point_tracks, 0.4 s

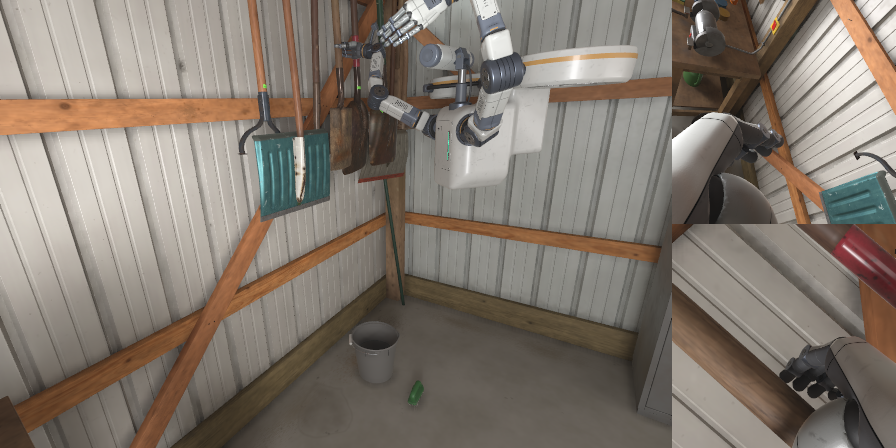R 6 -864 1635, -100 -5 2, 4 -50 87, 74, tips 15 3 125, 21 92 126, 4 92 125, -12 93 122, -27 93 108. L 162 -539 934, -52 21 83, 65 -53 54, 96, tips 15 12 123, 21 -106 124, 4 -106 125, -13 -107 122, -28 -104 102. Camera 1533, -5 -95 -31
0: (361.0, 45.7, 1.633)
1: (335.9, 45.1, 1.594)
2: (336.6, 44.3, 1.676)
3: (0.015, 0.003, 0.125)
4: (0.021, 0.092, 0.126)
5: (0.004, 0.092, 0.125)
6: (-0.012, 0.093, 0.122)
7: (-0.027, 0.093, 0.108)
10: (425.8, -5.0, 0.834)
11: (405.0, 23.9, 0.965)
12: (381.5, 33.0, 0.902)
13: (0.015, 0.012, 0.123)
14: (0.021, -0.106, 0.124)
15: (0.004, -0.106, 0.125)
16: (-0.013, -0.107, 0.122)
17: (-0.028, -0.104, 0.102)

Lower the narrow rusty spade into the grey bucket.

0: (352.0, 45.5, 1.636)
1: (326.8, 44.8, 1.596)
2: (327.8, 44.0, 1.678)
3: (0.015, 0.002, 0.125)
4: (0.021, 0.092, 0.125)
7: (-0.027, 0.094, 0.107)
10: (425.7, -5.1, 0.834)
11: (404.9, 23.8, 0.965)
12: (381.4, 32.9, 0.902)
